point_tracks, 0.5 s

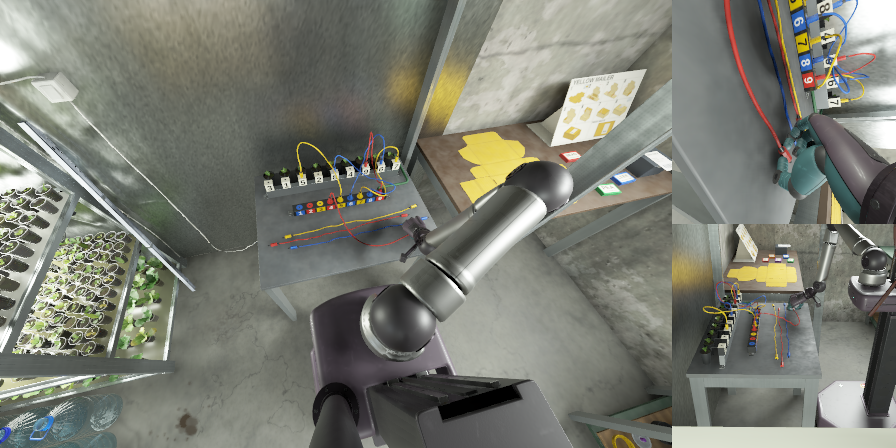R 333 36 984, 46 20 86, -53 -72 45, 4, tips 17 33 106, 18 60 107, 7 44 74, -10 40 66, -22 39 60. Base. Head -12 58. Camera 854, 0 -53 -85
0: (407.7, 226.2, 0.880)
1: (414.9, 233.5, 0.978)
2: (411.2, 229.4, 0.989)
3: (0.017, 0.033, 0.106)
4: (0.018, 0.060, 0.107)
5: (0.007, 0.044, 0.074)
6: (-0.010, 0.040, 0.066)
7: (-0.022, 0.039, 0.060)
base: (0.000, 0.000, 0.000)
head: (-0.217, 1.013)

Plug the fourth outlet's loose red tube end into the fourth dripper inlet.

0: (408.2, 225.7, 0.875)
1: (415.1, 232.8, 0.975)
2: (411.9, 229.3, 0.984)
3: (0.018, 0.041, 0.102)
4: (0.019, 0.051, 0.103)
5: (0.007, 0.044, 0.071)
6: (-0.010, 0.040, 0.064)
7: (-0.021, 0.039, 0.058)
